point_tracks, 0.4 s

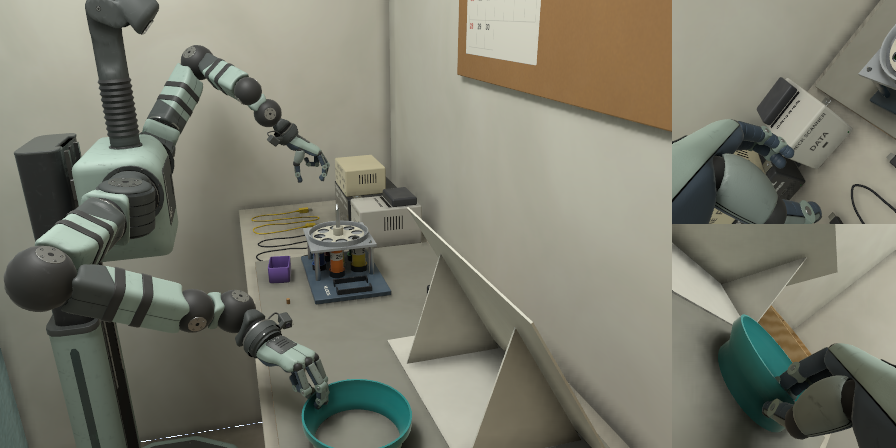R -27 272 909, 41 91 -2, 61 -30 -73, 0, tips 13 34 103, 20 42 105, 5 43 103, -9 34 51. L -66 -123 1561, 5 93 36, -98 11 -15, 45, tips 12 -10 105, 20 -68 105, 6 -68 105, -9 -34 55. Base. Camera 620, -5 -94 -35
0: (285.4, 328.2, 0.912)
1: (313.7, 400.1, 0.916)
2: (321.4, 399.0, 0.902)
3: (0.013, 0.034, 0.103)
4: (0.020, 0.042, 0.105)
5: (0.005, 0.043, 0.103)
6: (-0.009, 0.034, 0.051)
10: (306.8, 131.5, 1.519)
11: (297.8, 177.6, 1.557)
12: (322.0, 175.1, 1.566)
13: (0.012, -0.010, 0.105)
14: (0.020, -0.068, 0.105)
15: (0.006, -0.068, 0.105)
16: (-0.009, -0.034, 0.055)
base: (0.000, 0.000, 0.000)

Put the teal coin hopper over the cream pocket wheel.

0: (293.2, 307.7, 0.913)
1: (321.5, 379.2, 0.919)
2: (329.4, 377.9, 0.904)
3: (0.017, 0.062, 0.086)
4: (0.016, 0.027, 0.097)
5: (0.004, 0.031, 0.096)
6: (-0.009, 0.035, 0.049)
10: (306.6, 131.2, 1.519)
11: (297.6, 177.3, 1.556)
12: (321.9, 174.9, 1.566)
13: (0.012, -0.011, 0.105)
